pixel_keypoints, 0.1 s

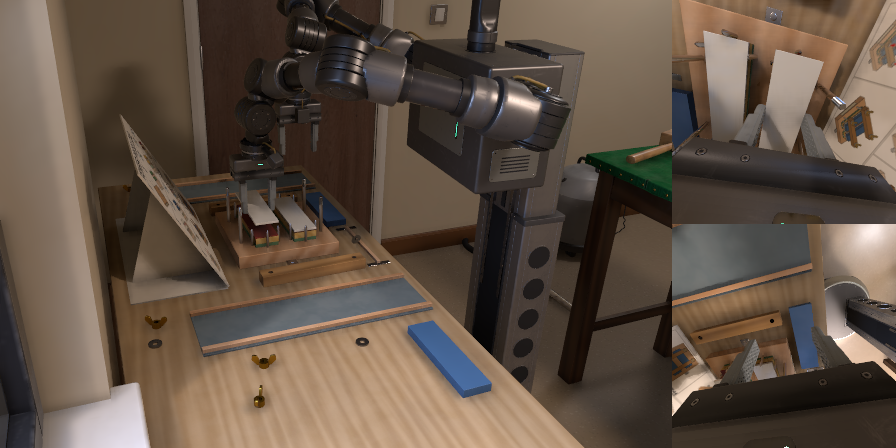R -99 -197 1641, -2 91 42, 93 -14 34, 74. L -176 -41 1427, -2 91 42, -93 13 -34, 51. Base. Camera 661, 2 -91 -42

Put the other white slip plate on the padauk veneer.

R461317500444388500478383500 L420398501408475502434471499
